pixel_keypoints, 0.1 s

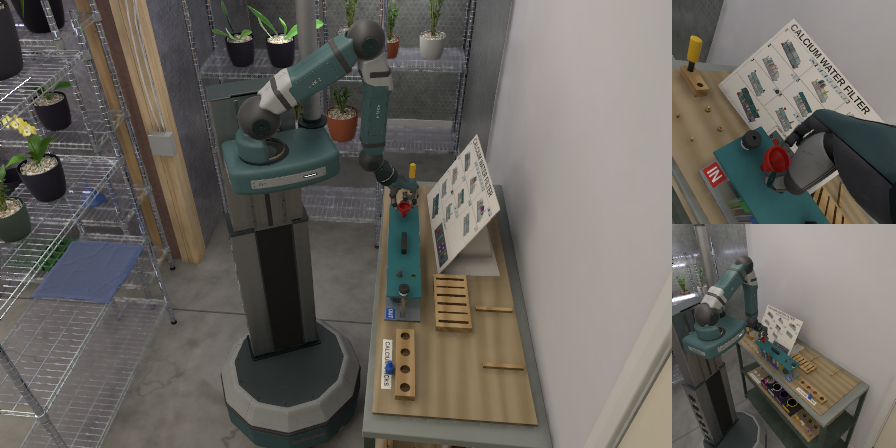R 221 -59 1759, 5 77 63, 98 -17 12, 23, tips 15 20 124, 15 72 126, 7 44 64. Base. Camera 1236, -3 -77 -63

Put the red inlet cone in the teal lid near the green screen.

R568429503563476504571475503t501507499i501493499m500500500 B500500500
